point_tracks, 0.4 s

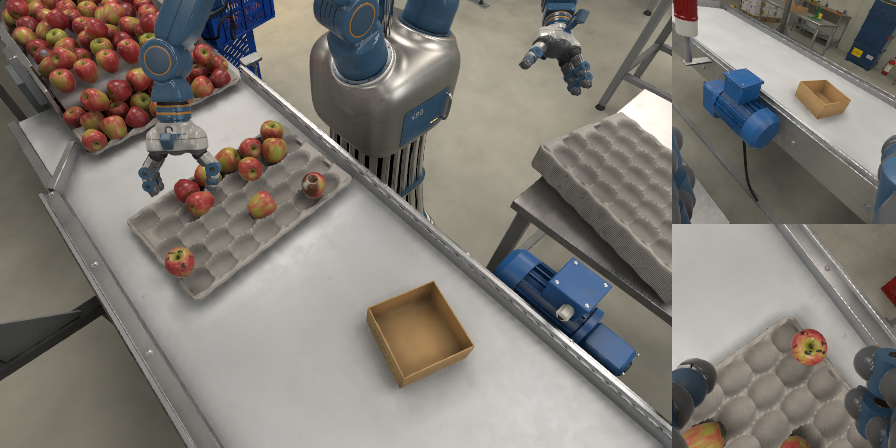R -293 -80 831, 1 94 34, -100 4 -7, 82, tips 0 -53 116, 15 51 117, -15 51 117. L 482 -335 960, -22 93 -31, -94 -28 -19, 115, tips 0 72 116, 15 -71 117, -15 -71 117. Camera 903, -1 -56 -83
0: (173.5, 117.1, 0.790)
1: (209.0, 180.6, 0.835)
2: (154.8, 182.1, 0.827)
3: (0.000, -0.053, 0.116)
4: (0.015, 0.051, 0.117)
5: (-0.015, 0.051, 0.117)
10: (556.4, 28.7, 0.997)
11: (527.1, 60.7, 0.947)
12: (578.5, 82.1, 0.973)
13: (0.000, 0.072, 0.116)
14: (0.015, -0.071, 0.117)
15: (-0.015, -0.071, 0.117)

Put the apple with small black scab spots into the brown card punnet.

0: (162.0, 161.9, 0.801)
1: (192.0, 222.0, 0.860)
2: (142.4, 213.5, 0.864)
3: (0.000, -0.054, 0.116)
4: (0.015, 0.051, 0.118)
10: (556.4, 28.6, 0.997)
11: (527.0, 60.6, 0.947)
12: (578.5, 82.0, 0.972)
